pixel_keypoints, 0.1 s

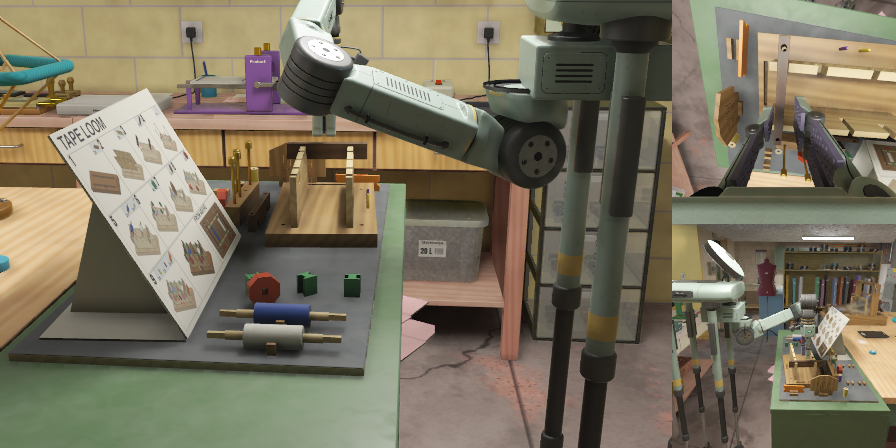R -24 -194 1580, -1 95 31, 5 31 -95, 25. Base. Camera 1306, 0 -96 -29

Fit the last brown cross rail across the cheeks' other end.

R480251488477341488481347489 B500500500
